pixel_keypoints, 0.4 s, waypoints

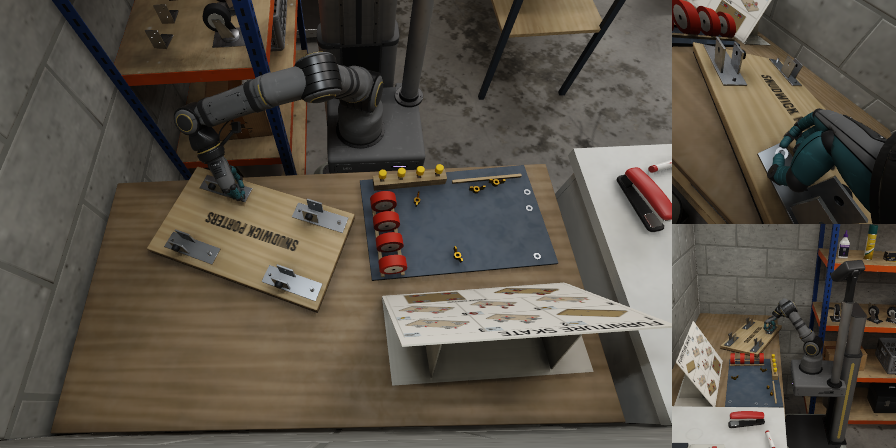R -241 -83 1005, 32 38 87, 17 88 -44, 4, tips 14 26 91, 16 48 92, 5 37 56. Base. Camera 890, -5 -44 -90

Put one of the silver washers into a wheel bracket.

R381420508408450506407458509t500503499i500497498m500500501 B500500500
